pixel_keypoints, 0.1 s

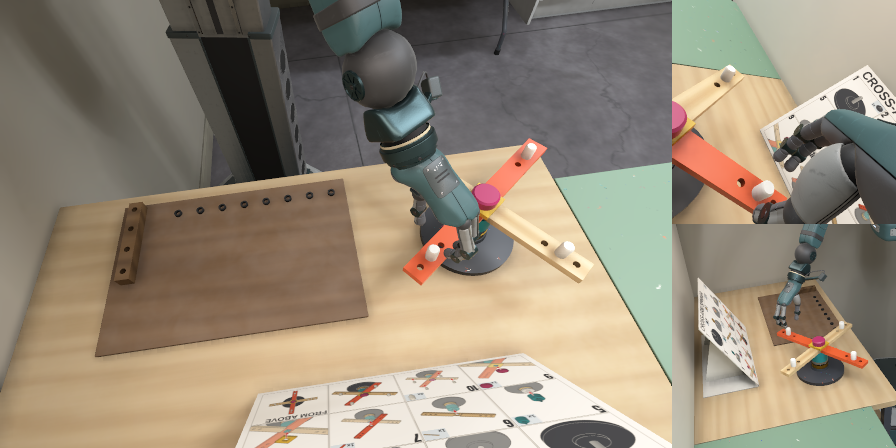R 142 12 501, 7 52 85, 63 64 -44, 47, tips 15 16 124, 24 78 126, 6 78 125. Base. Camera 605, -5 -51 -86

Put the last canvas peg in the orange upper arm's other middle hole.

R621372460578440474624493463t500493500i500506500m500506500 B500500500
